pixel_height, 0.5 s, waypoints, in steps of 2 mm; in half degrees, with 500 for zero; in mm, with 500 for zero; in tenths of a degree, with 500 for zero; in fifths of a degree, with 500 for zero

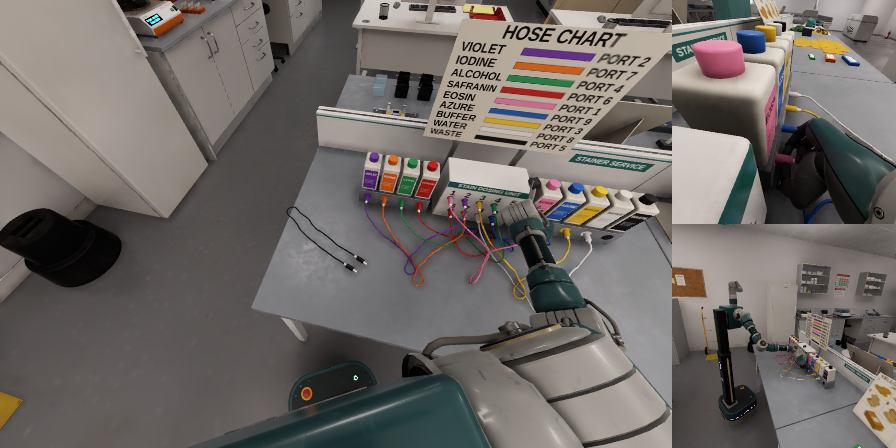R 614 665 431, 20 85 49, 92 0 -38, 0, tips 14 36 106, 19 58 108, 6 45 63, -10 43 56, -22 42 51. Base. Head -15 56. Camera 1515, 0 83 56, 100 0 0

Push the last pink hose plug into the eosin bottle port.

R524225430500499500515t504490501i498510500m500498509r500498510l501498507 B500500500
